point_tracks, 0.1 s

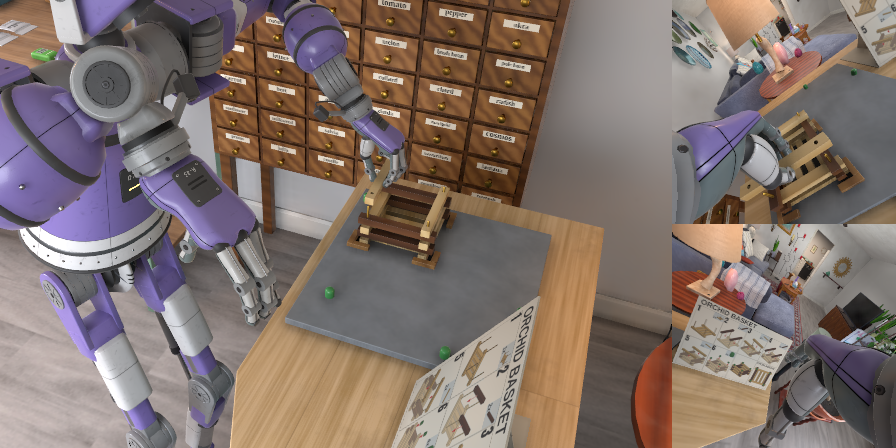R -114 54 715, -2 78 63, 81 39 -45, 96, tips 15 -12 123, 21 106 124, 4 106 125, -13 107 122. L 90 -94 1377, -1 78 62, -93 -24 28, 13, tips 15 -33 124, 24 -61 126, 6 -61 125, -10 -42 56. Base. Camera 927, 3 -78 -63
0: (216.3, 181.4, 0.640)
1: (186.9, 252.4, 0.741)
2: (268.2, 298.8, 0.689)
3: (0.015, -0.012, 0.123)
4: (0.021, 0.106, 0.124)
5: (0.004, 0.106, 0.125)
6: (-0.013, 0.107, 0.122)
10: (382.7, 124.7, 1.302)
11: (371.8, 174.9, 1.381)
12: (387.3, 178.4, 1.372)
13: (0.015, -0.033, 0.124)
14: (0.024, -0.061, 0.126)
15: (0.006, -0.061, 0.125)
16: (-0.010, -0.042, 0.056)
base: (0.000, 0.000, 0.000)

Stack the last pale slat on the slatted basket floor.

0: (216.2, 181.3, 0.640)
1: (186.7, 252.3, 0.741)
2: (268.1, 298.8, 0.689)
10: (379.0, 128.5, 1.311)
11: (372.8, 179.5, 1.386)
12: (382.1, 181.4, 1.380)
13: (0.015, -0.047, 0.120)
14: (0.023, -0.052, 0.123)
15: (0.006, -0.053, 0.122)
16: (-0.011, -0.043, 0.056)
